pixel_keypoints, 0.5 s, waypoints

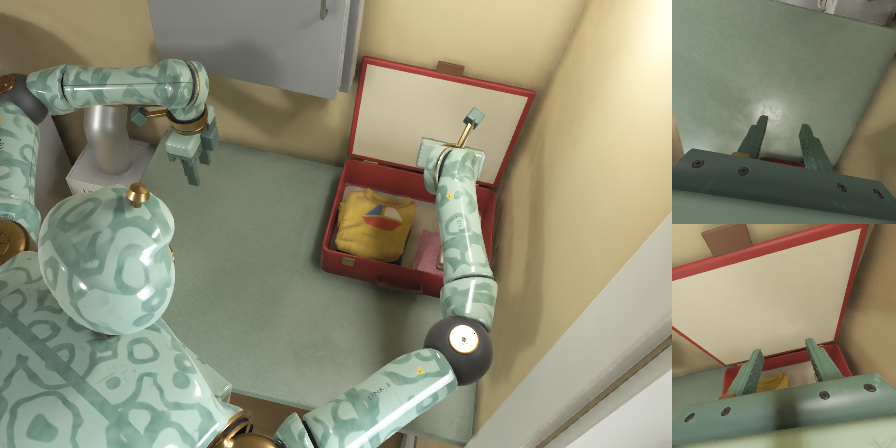R 214 -142 1177, 15 -29 94, 97 23 -9, 59. L -259 -104 1181, -3 59 81, 25 -78 58, 45. Base. Camera 1114, 8 -57 -81

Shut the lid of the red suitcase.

R605353486589290462635303461 L354349500 B500500500
